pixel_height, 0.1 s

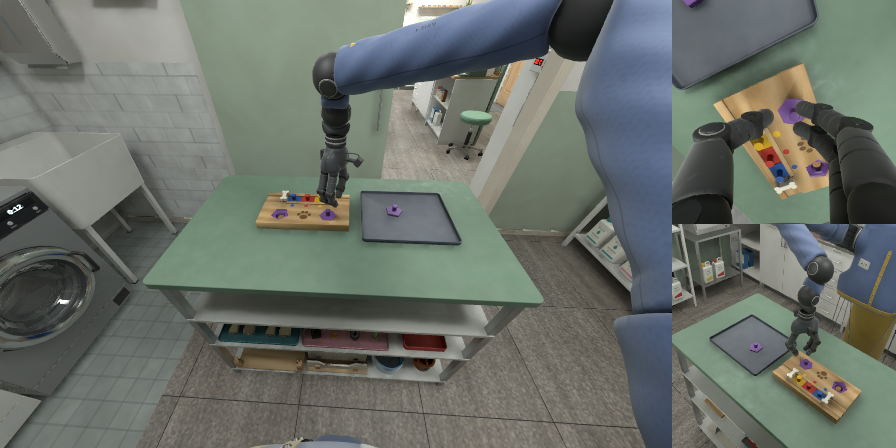R -4 450 639, -1 100 -2, -50 -2 -87, 27, tips 0 -25 177, 15 24 178, -15 24 178. Base. Camera 556, 0 67 74, 100 0 0

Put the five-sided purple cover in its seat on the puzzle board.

R350192115500498500499t500500500i500500500m500500500 B500500500
